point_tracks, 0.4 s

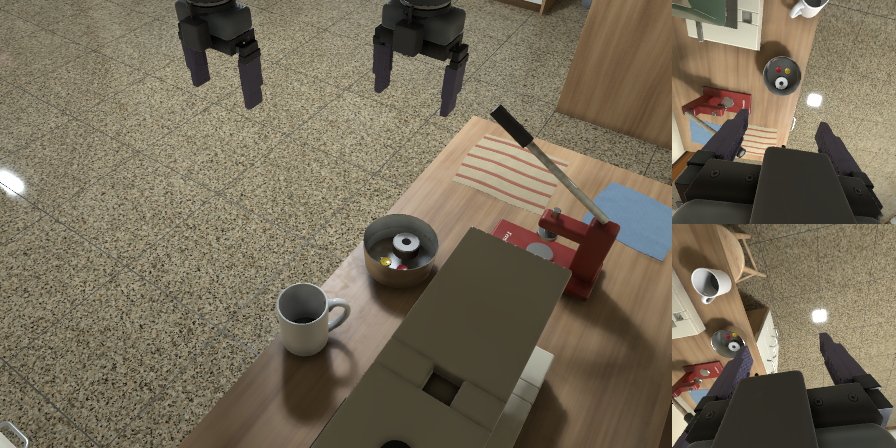R -161 -202 782, 1 69 72, -82 -41 40, 94. L 110 -184 748, 1 69 72, -82 -41 40, 94. Base. Camera 769, -1 -69 -72
0: (210.9, 4.6, 0.696)
1: (254.7, 97.8, 0.760)
2: (197.3, 73.8, 0.805)
10: (423.1, 7.5, 0.662)
11: (378.8, 79.4, 0.771)
12: (450.2, 104.8, 0.726)
base: (0.000, 0.000, 0.000)

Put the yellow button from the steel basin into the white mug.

0: (213.4, 20.5, 0.711)
1: (256.1, 110.5, 0.775)
2: (199.7, 86.3, 0.821)
10: (421.0, 24.4, 0.677)
11: (377.9, 92.5, 0.787)
12: (447.8, 118.3, 0.741)
